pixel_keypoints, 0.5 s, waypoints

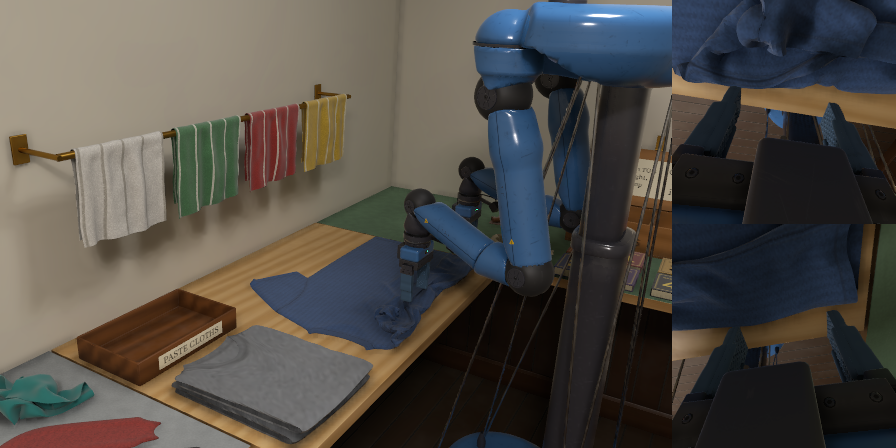R 389 55 1900, -1 94 33, 53 -27 80, 80. L 196 163 1579, -2 94 33, 53 -27 80, 80. Base. Camera 769, 2 -94 -33

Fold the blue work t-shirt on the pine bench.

R631469500 L581548492574601495560618506 B500500500
